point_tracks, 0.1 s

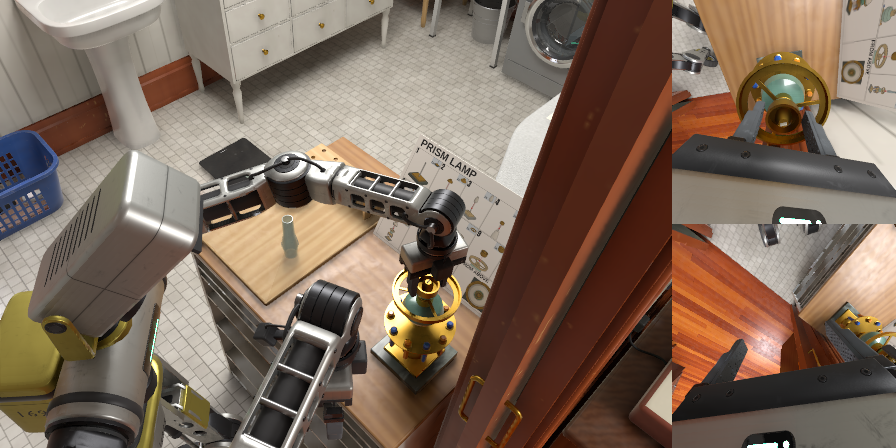R -5 238 792, 0 66 75, -5 -75 66, 110. L 175 116 1064, 1 64 76, 94 -27 22, 53. Base. Camera 1151, 0 -66 -75
0: (330.5, 348.3, 0.702)
1: (333.7, 435.1, 0.750)
2: (329.2, 348.5, 0.835)
10: (434.2, 245.0, 0.972)
11: (443.3, 277.9, 1.071)
12: (409.0, 289.1, 1.056)
base: (0.000, 0.000, 0.000)

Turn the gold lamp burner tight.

0: (330.6, 348.3, 0.702)
1: (333.8, 435.0, 0.750)
2: (329.3, 348.5, 0.835)
10: (434.3, 245.5, 0.972)
11: (434.5, 276.2, 1.075)
12: (416.9, 291.8, 1.052)
